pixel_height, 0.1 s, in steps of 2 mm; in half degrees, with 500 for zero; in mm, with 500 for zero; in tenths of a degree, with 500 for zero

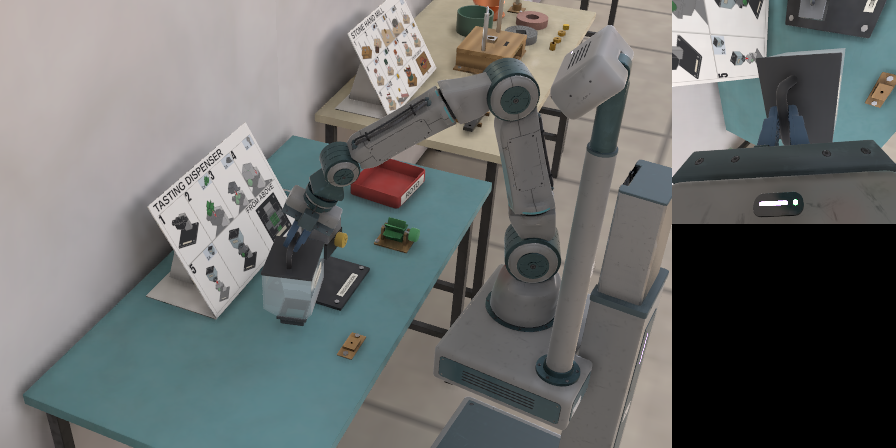R -86 1100 1504, -43 90 6, 88 44 -18, 11. Base. Camera 2092, 0 57 82, 100 0 0

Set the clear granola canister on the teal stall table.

R292251484500500500489 B500500500
